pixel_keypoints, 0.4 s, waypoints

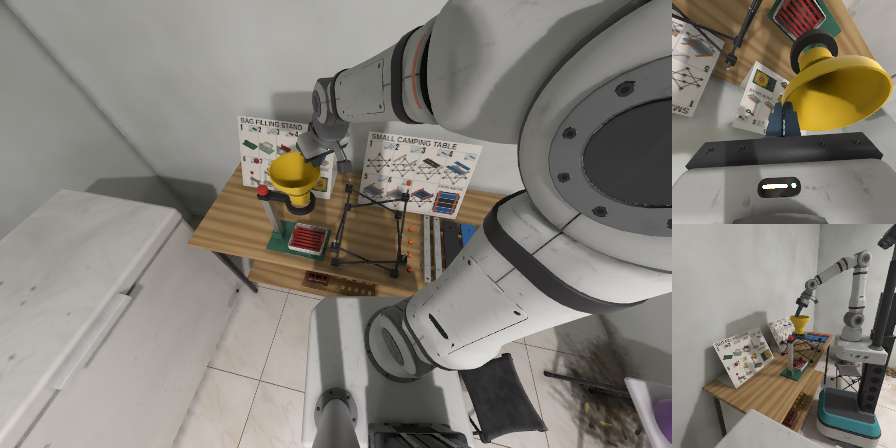R -51 -166 594, -24 19 95, -85 44 -30, 2. Base. Camera 790, 0 -55 -83

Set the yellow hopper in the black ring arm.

R487370513481406508477408512 B501500500
